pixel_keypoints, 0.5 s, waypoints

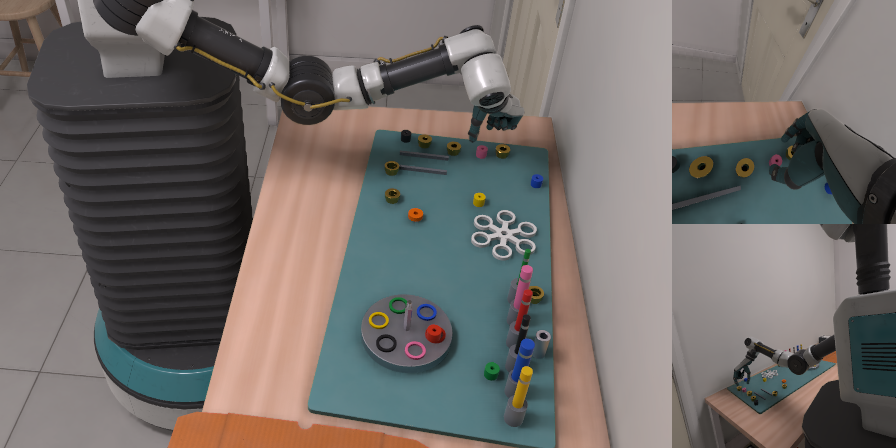R 294 -187 1497, -15 61 78, 71 -49 51, 25, tips 15 19 124, 15 74 125, 6 44 74, -10 40 66, -22 39 60. Base. Camera 970, 0 -72 -69

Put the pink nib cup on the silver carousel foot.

R663300507636374505651358507t500500500i500500500m500500500r500500500l500500500 B500500500
